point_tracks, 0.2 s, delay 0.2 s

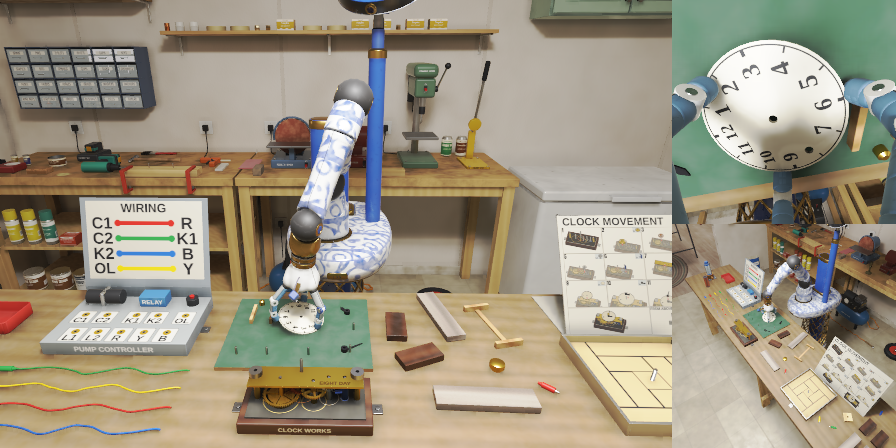R -95 226 1082, -11 89 45, -79 -35 51, 103, tips 0 -63 147, 51 28 147, -51 28 147. Base. Camera 651, 0 -93 -38
0: (301.2, 272.1, 1.028)
1: (316.1, 322.9, 1.051)
2: (280.2, 300.7, 1.113)
3: (0.000, -0.063, 0.147)
4: (0.051, 0.028, 0.147)
5: (-0.051, 0.028, 0.147)
base: (0.000, 0.000, 0.000)

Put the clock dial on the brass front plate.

0: (290.4, 272.6, 1.030)
1: (305.0, 320.8, 1.059)
2: (270.0, 304.3, 1.103)
3: (0.000, -0.061, 0.147)
4: (0.046, 0.026, 0.147)
5: (-0.046, 0.026, 0.147)
